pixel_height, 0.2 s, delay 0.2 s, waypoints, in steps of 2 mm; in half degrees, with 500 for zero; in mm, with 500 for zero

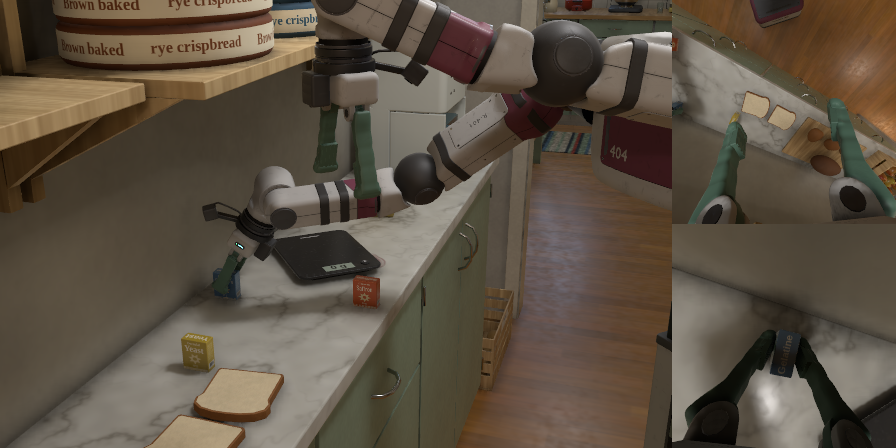R -212 592 1330, -48 86 15, 29 0 96, 22. L 6 264 888, 0 100 0, 41 0 -91, 100. Camera 1505, -1 34 94, 100 2 0

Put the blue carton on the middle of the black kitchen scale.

R224274462499500500497 L345173621
